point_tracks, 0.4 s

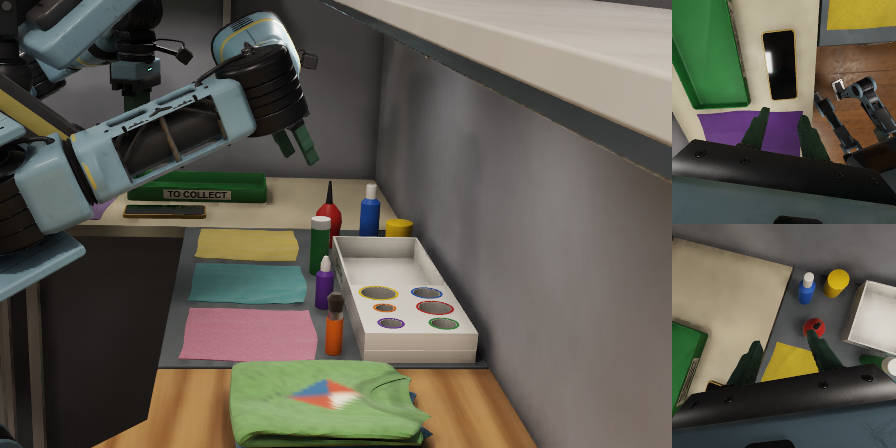R -62 -120 1521, 38 76 53, 59 24 -77, 62. L -356 -172 1618, -5 96 28, -19 27 -95, 40. Base. Camera 1239, 5 -96 -28
0: (268.4, 92.1, 1.458)
1: (284.8, 147.5, 1.553)
2: (311.8, 156.2, 1.490)
10: (135.6, 59.6, 1.584)
11: (129.9, 129.9, 1.589)
12: (143.1, 124.3, 1.647)
base: (0.000, 0.000, 0.000)

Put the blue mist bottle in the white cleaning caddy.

0: (312.7, 100.7, 1.469)
1: (326.3, 155.1, 1.564)
2: (354.8, 164.1, 1.501)
10: (135.8, 59.7, 1.584)
11: (130.1, 130.0, 1.589)
12: (143.3, 124.3, 1.647)
